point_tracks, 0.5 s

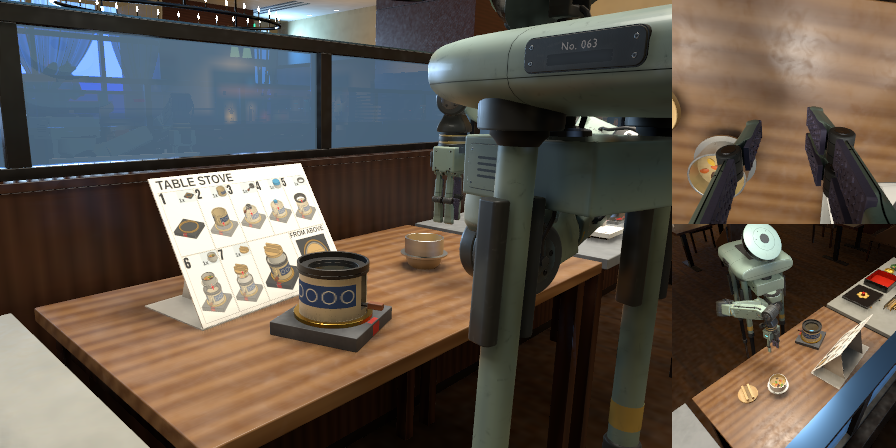R 252 -24 1211, -1 98 20, -65 15 -75, 41. Base. Camera 396, 0 -98 -21
0: (451.8, 157.9, 1.186)
1: (455.5, 210.5, 1.233)
2: (441.8, 214.1, 1.188)
base: (0.000, 0.000, 0.000)

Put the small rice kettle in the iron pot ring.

0: (440.5, 164.9, 1.260)
1: (452.8, 212.9, 1.327)
2: (421.9, 219.4, 1.242)
